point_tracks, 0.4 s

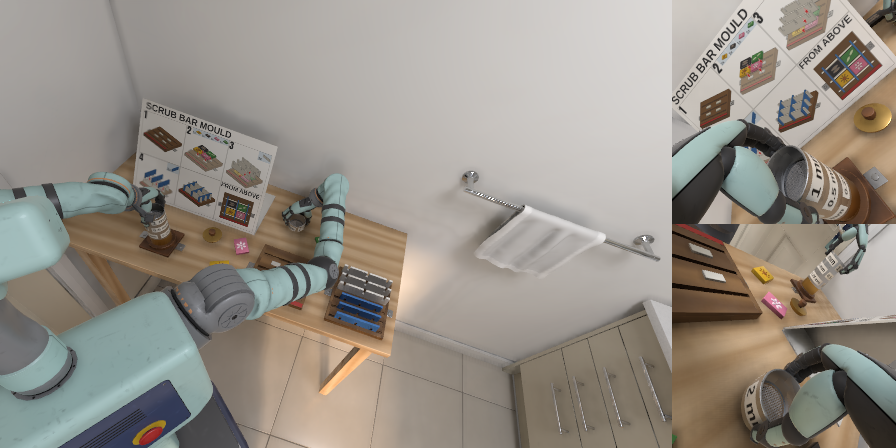R -134 -6 1091, -23 60 77, -96 -5 -26, 51, tips 13 7 105, 17 71 106, 3 70 105. L -492 -29 864, -23 60 77, -13 76 -63, 60, tips 11 -2 104, 18 -74 105, 4 -74 105. Base. Camera 893, 23 -60 -77
0: (301.2, 198.2, 0.999)
1: (306.1, 221.8, 1.100)
2: (285.3, 220.8, 1.082)
3: (0.013, 0.007, 0.105)
4: (0.017, 0.071, 0.106)
5: (0.003, 0.070, 0.105)
10: (142.7, 181.3, 0.772)
11: (145.5, 223.6, 0.839)
12: (160.0, 201.7, 0.889)
13: (0.011, -0.002, 0.104)
14: (0.018, -0.074, 0.105)
15: (0.004, -0.074, 0.105)
base: (0.000, 0.000, 0.000)

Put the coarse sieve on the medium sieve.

0: (301.2, 197.2, 0.995)
1: (304.0, 220.9, 1.094)
2: (287.5, 220.1, 1.079)
3: (0.014, 0.025, 0.103)
4: (0.017, 0.058, 0.105)
5: (0.003, 0.063, 0.104)
10: (142.1, 179.2, 0.767)
11: (144.2, 223.1, 0.831)
12: (160.4, 198.9, 0.887)
13: (0.013, 0.002, 0.104)
14: (0.018, -0.080, 0.105)
15: (0.003, -0.080, 0.105)
